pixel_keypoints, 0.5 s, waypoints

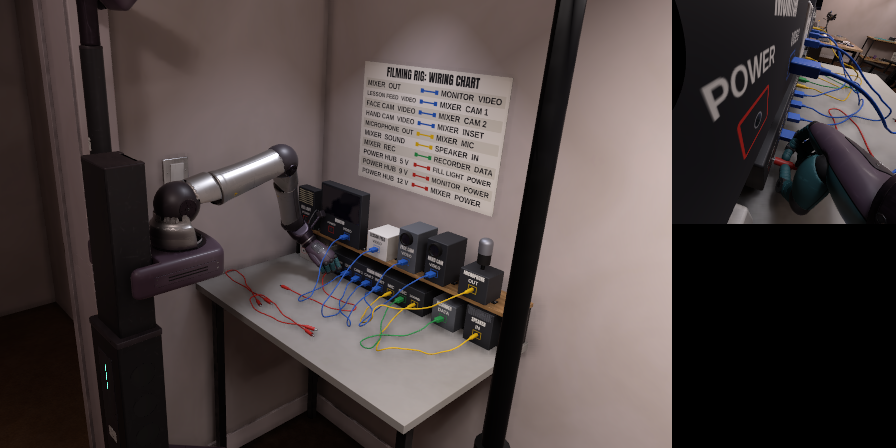R -6 167 1985, 32 75 59, 63 30 -72, 0, tips 16 37 106, 19 56 109, 6 45 63, -10 41 57, -20 38 54. Base. Camera 858, 5 -94 -34

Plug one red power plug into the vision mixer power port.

R488529502497563505502568501t506525481i507474478m500500500r499501500l501500501 B500500500
